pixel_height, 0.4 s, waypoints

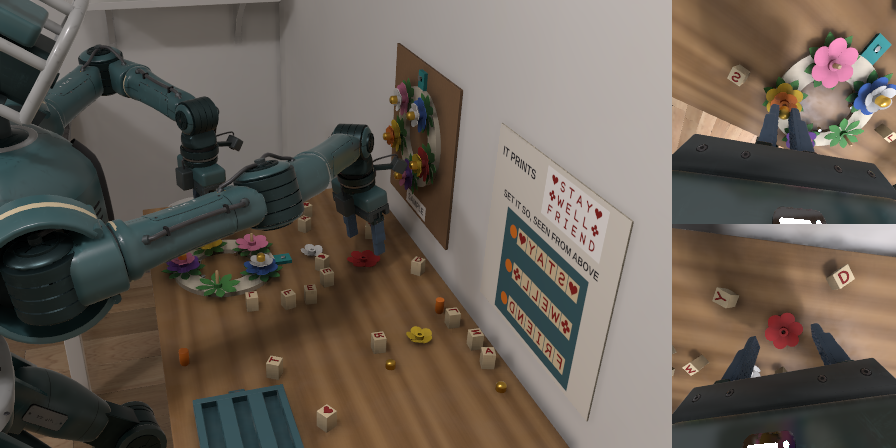R 64 702 1232, 14 98 10, 59 -1 -81, 73. L -243 682 1266, 0 100 0, 58 0 -81, 15. Base. Camera 753, 1 48 88, 100 -1 0

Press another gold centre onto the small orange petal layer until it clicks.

R364238051 L204223062500498500494 B500500500
